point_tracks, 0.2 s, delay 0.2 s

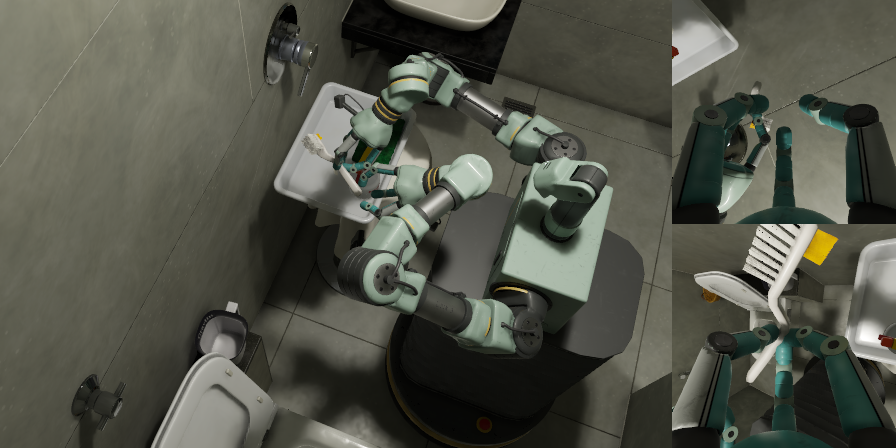R 13 -132 1519, -56 64 52, 59 -13 80, 2, tips 0 -14 146, 5 4 144, -6 4 143. L 70 -63 1431, -76 10 64, -25 87 -43, 35, tips 0 26 147, 22 -13 146, -22 -13 146. Camera 2377, 2 -44 -90
0: (373.4, 124.4, 1.456)
1: (338.1, 163.6, 1.510)
2: (344.0, 163.0, 1.528)
3: (0.000, -0.014, 0.146)
4: (0.005, 0.004, 0.144)
5: (-0.006, 0.004, 0.143)
10: (416.8, 185.1, 1.354)
11: (365.5, 204.3, 1.419)
12: (371.5, 181.7, 1.443)
13: (0.000, 0.026, 0.147)
14: (0.022, -0.013, 0.146)
15: (-0.022, -0.013, 0.146)

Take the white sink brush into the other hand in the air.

0: (377.9, 130.2, 1.436)
1: (337.8, 167.8, 1.483)
2: (348.2, 168.5, 1.511)
3: (0.001, 0.013, 0.128)
4: (-0.013, -0.018, 0.124)
5: (0.007, -0.011, 0.132)
10: (422.8, 179.4, 1.365)
11: (370.8, 200.2, 1.425)
12: (375.9, 178.0, 1.450)
